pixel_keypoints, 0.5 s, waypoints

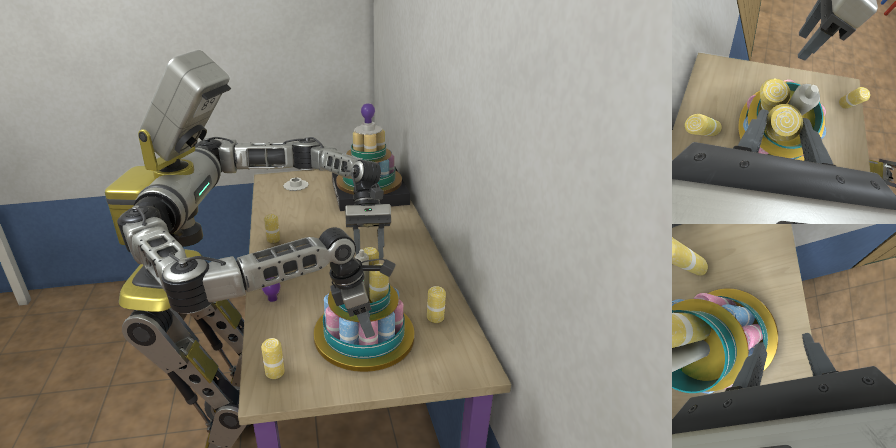R 66 214 1125, 31 82 49, 12 48 -87, 51. L 83 75 1271, 3 98 -20, -100 3 1, 44. Base. Camera 1707, -5 -87 -48

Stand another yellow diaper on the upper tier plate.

R514582499527630500532661500 L530484507521555508543554508 B500500500
